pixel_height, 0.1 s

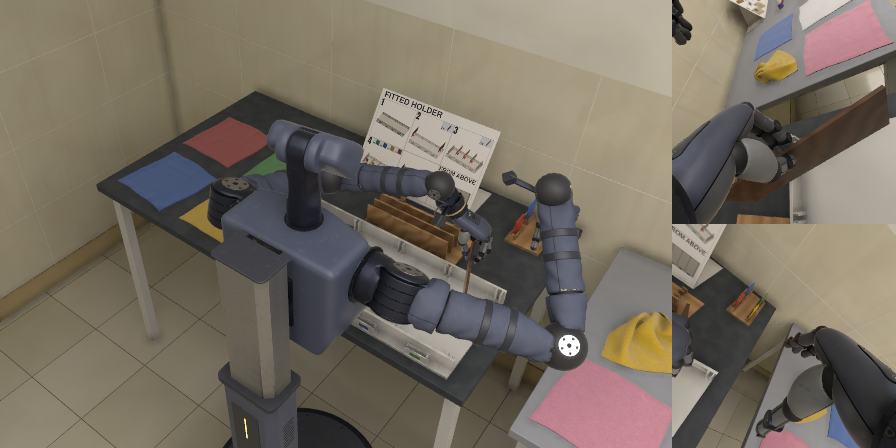R 511 1017 1148, 0 100 0, 59 0 81, 96, tips 15 -12 123, 21 106 124, 4 106 125, -13 107 122, -28 104 102. L 375 1168 1214, 3 100 -3, -96 3 29, 0, tips 15 -39 124, 23 -54 126, 5 -54 125, -10 -43 56, -22 -42 51. Base. Camera 1336, 2 66 75, 100 -2 0

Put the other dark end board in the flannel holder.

R544231319 L475268163500514499499t503476490i497513495m500511494r500500500l500500500 B500500500
